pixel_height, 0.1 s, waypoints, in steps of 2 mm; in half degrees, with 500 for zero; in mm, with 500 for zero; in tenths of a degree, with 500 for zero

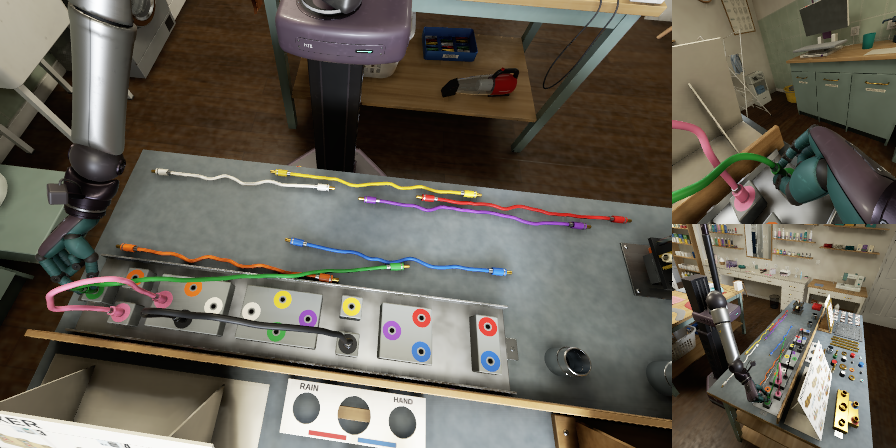R -466 571 133, 26 66 -70, -94 0 -35, 2, tips 14 35 123, 16 58 125, 7 45 63, -10 43 56, -22 42 50. Base. Camera 1506, 1 91 42, 100 -1 0

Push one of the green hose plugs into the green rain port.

R085284467501500500498t508534482i507468482m500500500r500500500l500500500 B500499500
